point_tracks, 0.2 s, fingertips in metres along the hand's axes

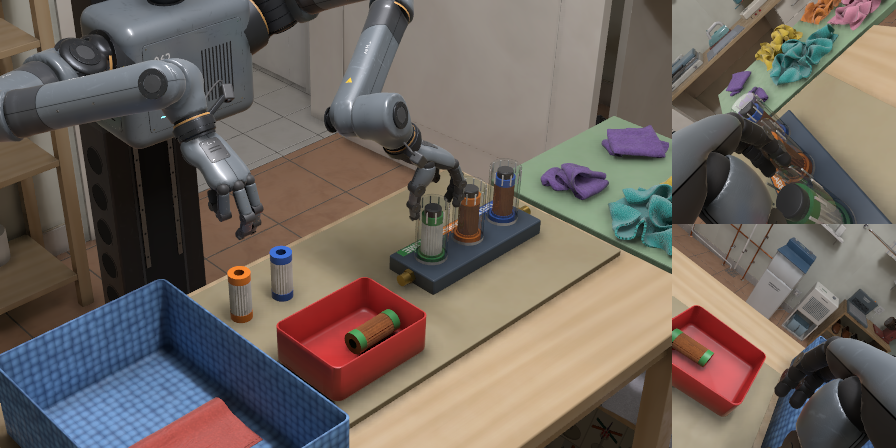R -156 -8 1705, 1 84 54, 65 40 -65, 49, tips 17 14 123, 26 79 125, 6 80 125, -13 40 67. L 168 -34 1919, 1 84 54, -81 32 -50, 68, tips 16 -5 124, 27 -89 125, 6 -89 124, -13 -40 67. Base. Camera 1990, -1 -84 -54
0: (227.8, 148.0, 1.640)
1: (219.3, 208.5, 1.727)
2: (245.9, 226.6, 1.682)
3 thumb: (0.017, 0.014, 0.123)
4 index: (0.026, 0.079, 0.125)
5 middle: (0.006, 0.080, 0.125)
6 ring: (-0.013, 0.040, 0.067)
10: (436.2, 141.5, 1.854)
11: (413.5, 211.4, 1.897)
12: (452.5, 195.5, 1.940)
13 thumb: (0.016, -0.005, 0.124)
14 index: (0.027, -0.089, 0.125)
15 middle: (0.006, -0.089, 0.124)
16 ring: (-0.013, -0.040, 0.067)
base: (0.000, 0.000, 0.000)

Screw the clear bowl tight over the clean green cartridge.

0: (228.0, 147.9, 1.640)
1: (219.6, 208.3, 1.727)
2: (246.2, 226.5, 1.683)
4 index: (0.027, 0.079, 0.125)
6 ring: (-0.013, 0.040, 0.066)
10: (436.0, 142.9, 1.855)
11: (420.9, 216.2, 1.888)
12: (443.9, 192.8, 1.952)
13 thumb: (0.017, -0.004, 0.124)
